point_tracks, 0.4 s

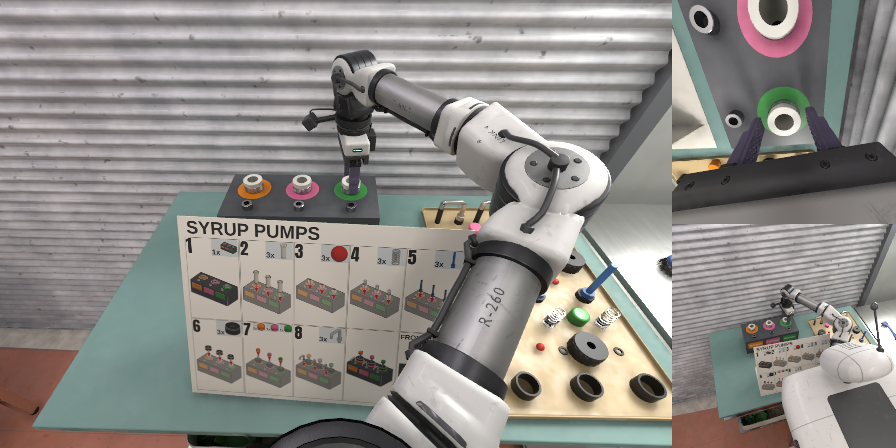R 34 -98 692, 0 72 69, -12 -69 72, 56. Base. Camera 566, 0 -72 -69
0: (351.9, 128.4, 0.609)
1: (352.9, 189.2, 0.664)
2: (347.5, 169.1, 0.719)
base: (0.000, 0.000, 0.000)

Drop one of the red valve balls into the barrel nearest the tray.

0: (364.9, 109.6, 0.579)
1: (364.8, 174.9, 0.635)
2: (358.3, 155.0, 0.690)
